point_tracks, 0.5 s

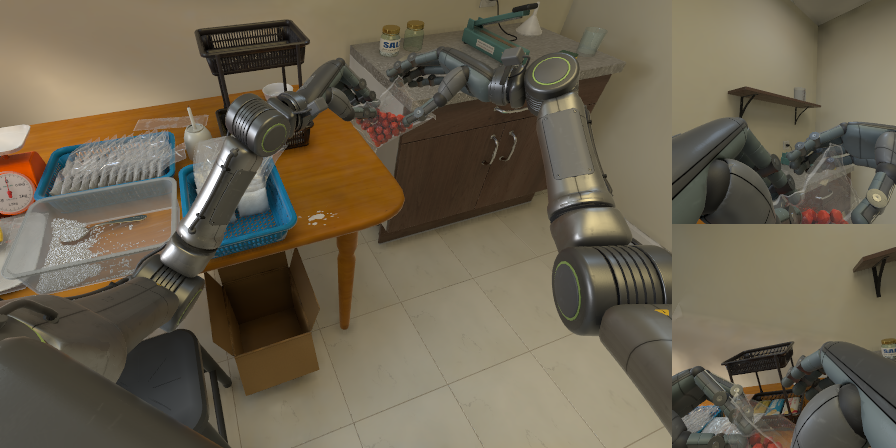R 128 -247 685, -84 35 42, -17 -90 41, 100, tips 18 -3 148, 25 115 149, 5 115 149, -15 115 145, -33 116 126. L 67 -233 686, 78 15 61, -6 99 -16, 0, tips 17 -37 147, 26 -55 148, 4 -56 148, -14 -55 144, -33 -59 130. Camera 621, 0 -71 -71
0: (463.8, 60.4, 0.634)
1: (409.8, 118.5, 0.660)
2: (394.4, 71.6, 0.709)
3: (0.018, -0.003, 0.148)
4: (0.025, 0.115, 0.149)
5: (0.005, 0.115, 0.149)
6: (-0.015, 0.115, 0.145)
7: (-0.033, 0.116, 0.126)
10: (319.7, 77.1, 0.612)
11: (369.5, 106.8, 0.685)
12: (370.0, 97.1, 0.688)
13: (0.017, -0.037, 0.147)
14: (0.026, -0.055, 0.148)
15: (0.004, -0.056, 0.148)
16: (-0.014, -0.055, 0.144)
17: (-0.033, -0.059, 0.130)

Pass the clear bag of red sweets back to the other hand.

0: (512.4, 36.1, 0.587)
1: (454.2, 103.9, 0.626)
2: (436.6, 55.8, 0.677)
3: (0.018, -0.004, 0.148)
6: (-0.015, 0.116, 0.145)
10: (306.2, 83.2, 0.604)
11: (353.4, 115.3, 0.685)
12: (353.8, 105.8, 0.689)
13: (0.020, -0.059, 0.140)
14: (0.023, -0.042, 0.142)
15: (0.005, -0.049, 0.145)
16: (-0.014, -0.055, 0.143)
